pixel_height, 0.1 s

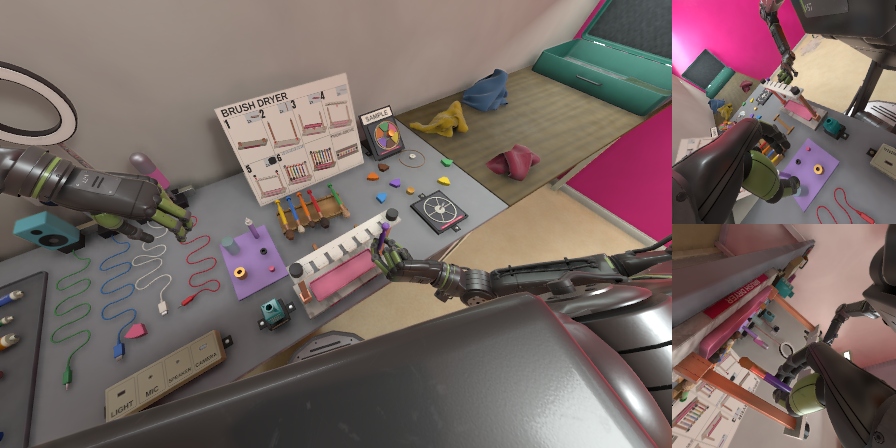R 109 478 263, -50 -3 87, -87 -1 -50, 7, tips 15 36 124, 24 58 125, 7 58 125, -10 43 56, -22 42 51. L -306 343 205, 1 100 1, -99 1 -17, 42, tips 15 -18 124, 24 -75 125, 6 -76 126, -10 -40 66, -22 -39 59. Base. Head -16 56. Camera 625, 0 83 55, 100 0 0

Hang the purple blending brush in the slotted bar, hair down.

R377239146500500500493t501511497i499494498m499494498r500500500l500500500 L163234282500500500499t500500500i500500500m500500500r500500500l500500500 B500500500
